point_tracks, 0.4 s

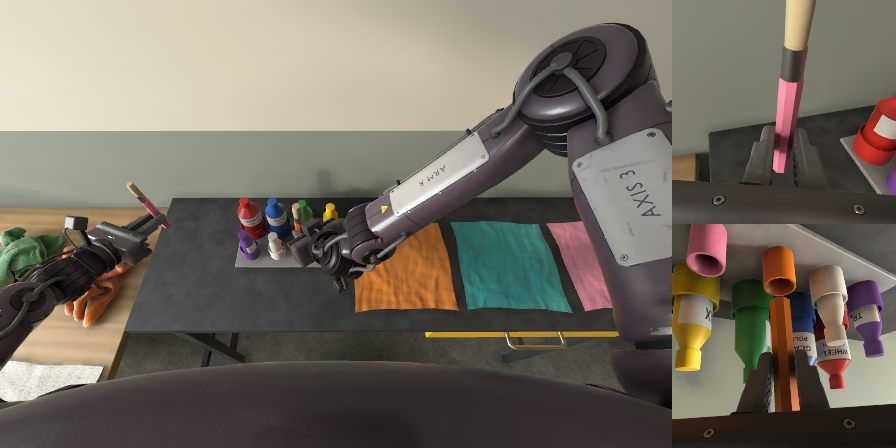R -78 18 685, -44 -19 88, -82 48 -31, 18. L -420 -14 686, 32 -56 76, 94 29 -19, 15. Base. Head 0 57. Camera 1566, 0 -54 -84
0: (322.1, 243.7, 0.579)
1: (308.3, 226.6, 0.690)
2: (294.2, 234.7, 0.679)
10: (107.9, 249.3, 0.594)
11: (161.0, 219.2, 0.683)
12: (148.7, 214.9, 0.689)
base: (0.000, 0.000, 0.000)
head: (0.000, 1.002)

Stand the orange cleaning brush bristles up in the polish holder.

0: (321.6, 244.6, 0.581)
1: (307.0, 228.1, 0.691)
2: (294.9, 235.0, 0.681)
10: (107.6, 249.3, 0.594)
11: (159.8, 218.7, 0.683)
12: (149.5, 215.2, 0.688)
head: (0.001, 1.001)
